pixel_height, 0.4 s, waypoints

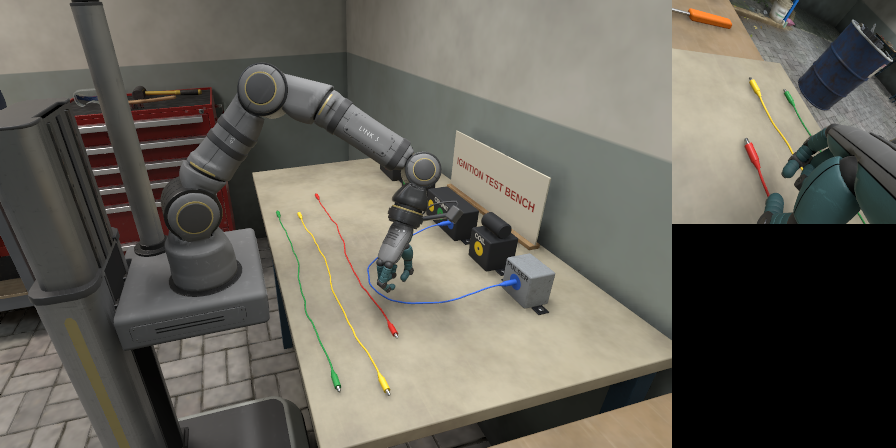R 99 472 626, 14 99 0, -74 10 -67, 10, tips 15 23 90, 14 55 91, 6 37 62. Base. Camera 535, -2 47 88, 100 3 0

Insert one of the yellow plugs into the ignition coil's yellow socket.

R374345048492550509499t500499500i500500500m500500500 B500500500
